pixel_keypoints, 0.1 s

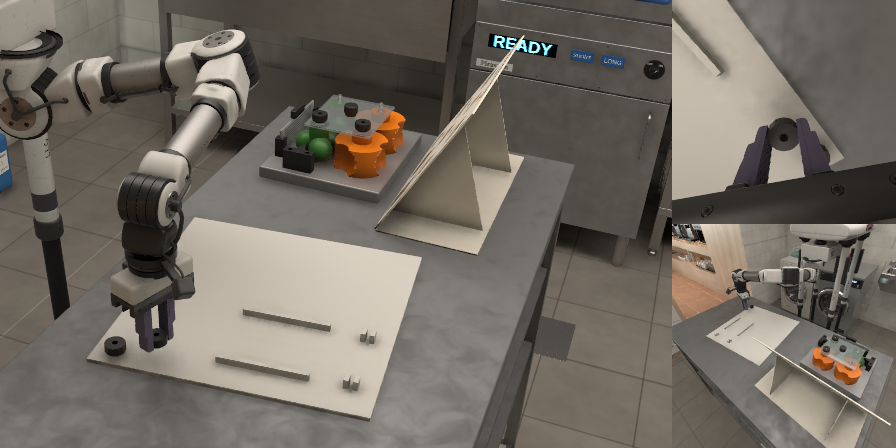R -256 159 1320, -5 85 52, -62 38 -69, 27. Base. Camera 1760, 5 -85 -52

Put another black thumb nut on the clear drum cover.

R327509508336610502327621514
